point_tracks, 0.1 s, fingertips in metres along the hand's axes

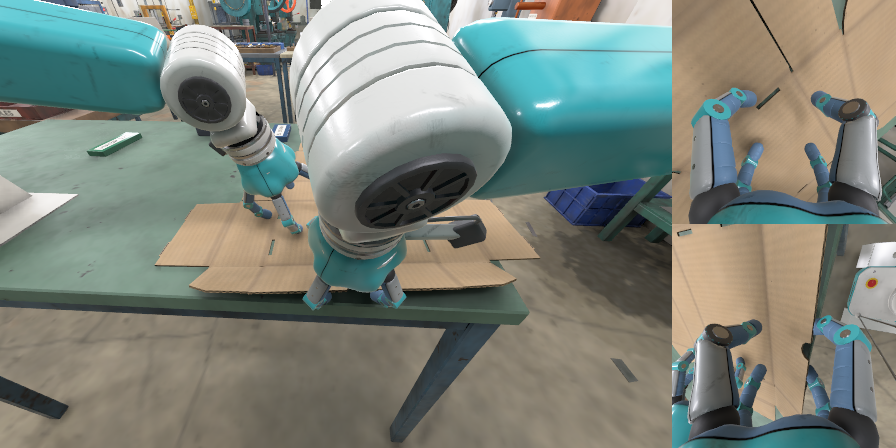R 17 53 293, -1 43 90, -70 65 -32, 68, tips 0 -40 123, 40 0 123, 0 41 123, -40 0 123. L -72 -33 414, 23 48 85, -23 -82 52, 78, tips 0 46 123, 46 0 123, 0 -45 123, -46 0 123. Base. Head 0 40. Camera 269, 0 -77 -64
0: (359.2, 224.1, 0.185)
1: (373.3, 243.0, 0.307)
2: (323.0, 295.2, 0.279)
3 thumb: (0.000, -0.040, 0.123)
4 index: (0.040, 0.000, 0.123)
5 middle: (0.000, 0.041, 0.123)
6 ring: (-0.040, 0.000, 0.123)
10: (256.2, 151.4, 0.312)
11: (288.0, 181.7, 0.440)
12: (296.2, 227.8, 0.389)
13 thumb: (0.000, 0.046, 0.123)
14 index: (0.046, 0.000, 0.123)
15 middle: (0.000, -0.045, 0.123)
16 ring: (-0.046, 0.000, 0.123)
base: (0.000, 0.000, 0.000)
head: (-0.001, 0.697)

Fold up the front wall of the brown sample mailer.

0: (359.3, 221.2, 0.187)
1: (372.5, 242.0, 0.309)
2: (324.6, 291.5, 0.282)
4 index: (0.038, 0.000, 0.123)
5 middle: (0.000, 0.037, 0.123)
10: (257.3, 164.1, 0.322)
11: (287.4, 184.7, 0.455)
12: (297.2, 242.0, 0.393)
14 index: (0.049, 0.000, 0.125)
15 middle: (0.000, -0.068, 0.122)
